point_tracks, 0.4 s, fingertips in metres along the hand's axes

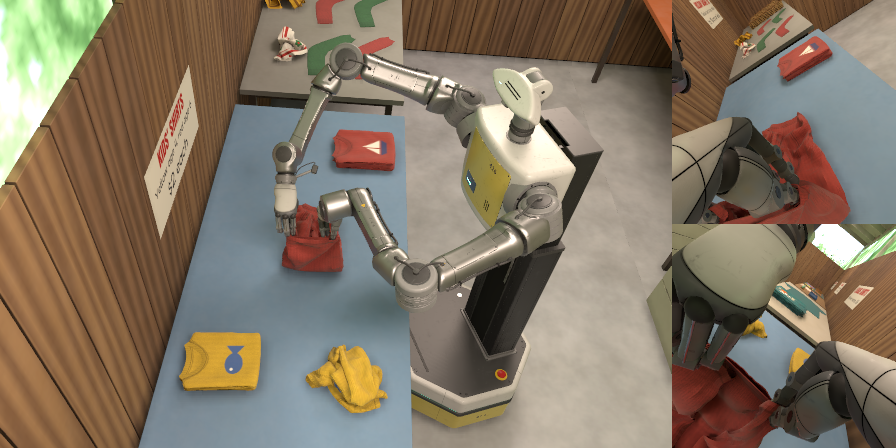R -142 19 1872, -4 76 64, -2 64 -77, 0, tips 17 44 135, 26 55 136, 8 56 136, -11 51 132. L -12 30 1871, -2 74 67, 19 66 -73, 0, tips 17 -43 135, 26 -57 136, 4 -53 134, -12 -52 131. Base. Camera 1590, 4 -67 -74
0: (288.7, 198.5, 1.795)
1: (289.2, 227.1, 1.880)
2: (288.7, 231.3, 1.865)
3 thumb: (0.017, 0.044, 0.135)
4 index: (0.026, 0.055, 0.136)
5 middle: (0.008, 0.056, 0.136)
6 ring: (-0.011, 0.051, 0.132)
10: (331.6, 202.8, 1.791)
11: (331.7, 234.8, 1.864)
12: (330.5, 230.4, 1.879)
13 thumb: (0.017, -0.043, 0.135)
14 index: (0.026, -0.057, 0.136)
15 middle: (0.004, -0.053, 0.134)
16 ring: (-0.012, -0.052, 0.131)
base: (0.000, 0.000, 0.000)

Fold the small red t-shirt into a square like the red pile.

0: (290.0, 185.3, 1.822)
1: (290.6, 214.9, 1.905)
2: (290.1, 218.8, 1.889)
3 thumb: (0.024, 0.090, 0.107)
4 index: (0.018, 0.027, 0.121)
5 middle: (0.005, 0.041, 0.128)
6 ring: (-0.011, 0.052, 0.132)
10: (333.0, 189.4, 1.818)
11: (332.9, 222.2, 1.888)
12: (331.8, 218.1, 1.903)
13 thumb: (0.024, -0.090, 0.107)
14 index: (0.019, -0.029, 0.121)
15 middle: (0.006, -0.043, 0.128)
